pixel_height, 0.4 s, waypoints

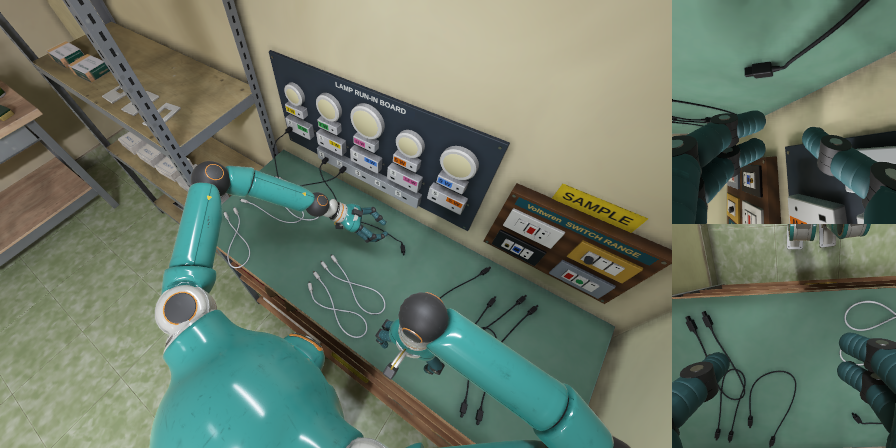R 95 741 164, 0 100 0, -79 0 61, 80, tips 0 -49 146, 12 47 146, -12 47 146. L 80 920 589, 82 57 -2, 11 -12 99, 26, tips 0 22 146, 12 -21 146, -12 -21 147. Base. Camera 1024, -6 83 55, 100 7 0

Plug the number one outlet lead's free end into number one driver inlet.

R406352283500500500501t500500500i500501500m500501500 L391232086466531517501t500499500i500500500m500499500 B500500500
